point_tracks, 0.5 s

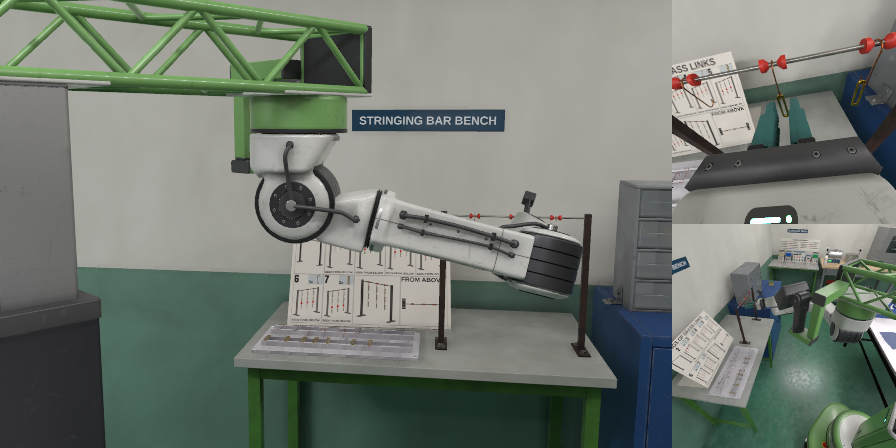R 407 46 1553, 14 11 98, 99 2 -14, 18. Base. Camera 1337, 0 -99 -14
0: (519.3, 238.2, 1.435)
1: (504.0, 242.7, 1.556)
2: (521.3, 243.1, 1.551)
base: (0.000, 0.000, 0.000)

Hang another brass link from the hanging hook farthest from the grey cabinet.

0: (509.4, 234.9, 1.393)
1: (496.9, 243.5, 1.512)
2: (514.6, 244.1, 1.505)
